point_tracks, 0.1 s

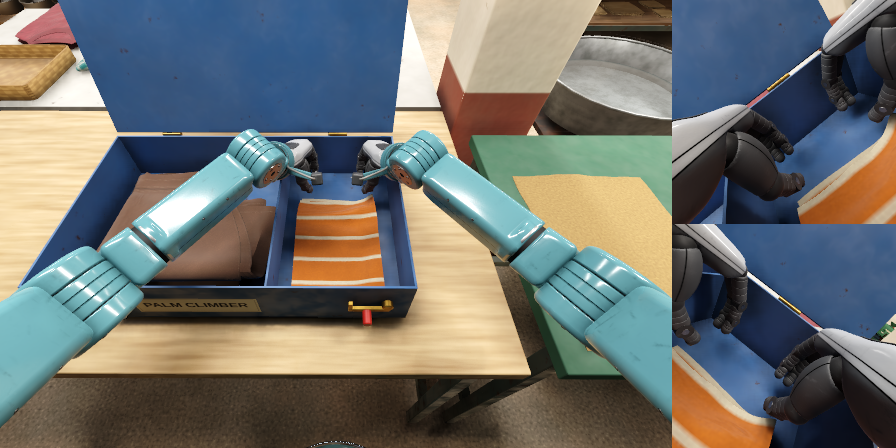R 61 -94 712, -20 48 85, -11 -88 47, 26, tips 15 26 124, 21 68 125, 4 67 125. L -55 -96 712, 20 48 85, -13 88 -47, 27, tips 15 -26 124, 21 -67 125, 4 -68 125. Base. Head 0 52. Camera 547, 0 -61 -79
0: (380.6, 140.9, 0.610)
1: (364.9, 188.3, 0.701)
2: (361.7, 170.8, 0.723)
3: (0.015, 0.026, 0.124)
4: (0.021, 0.068, 0.125)
5: (0.004, 0.067, 0.125)
10: (292.6, 140.0, 0.609)
11: (307.8, 187.5, 0.701)
12: (311.3, 170.0, 0.723)
13: (0.015, -0.026, 0.124)
14: (0.021, -0.067, 0.125)
15: (0.004, -0.068, 0.125)
base: (0.000, 0.000, 0.000)
head: (0.000, 0.909)

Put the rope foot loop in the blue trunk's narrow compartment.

0: (382.1, 134.7, 0.594)
1: (365.4, 183.3, 0.687)
2: (362.2, 165.4, 0.708)
5: (0.004, 0.068, 0.125)
10: (290.5, 133.5, 0.595)
11: (306.9, 182.1, 0.688)
12: (310.4, 164.2, 0.708)
